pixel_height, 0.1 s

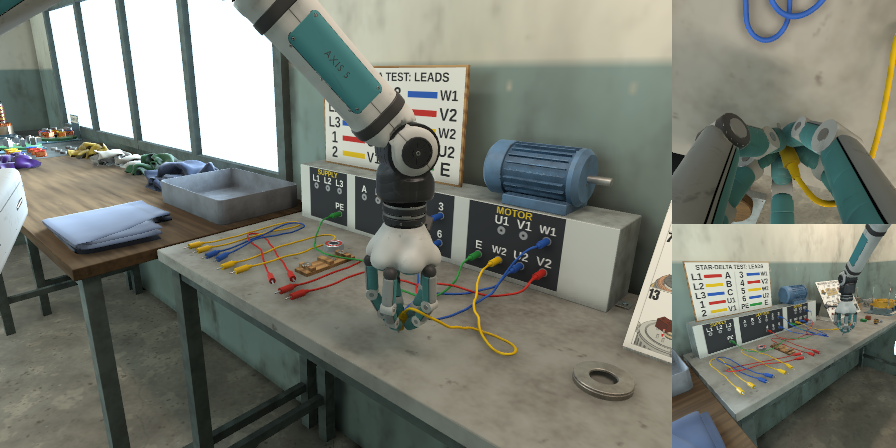R 91 357 649, 0 100 0, 14 0 -99, 8, tips 0 -9 142, 10 -4 146, 10 9 144, -9 10 144, -9 -3 146. Camera 403, 0 31 95, 100 1 0

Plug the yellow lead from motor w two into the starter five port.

R401305068500500500502t500515489i467511471m480477477r519477477l534512470
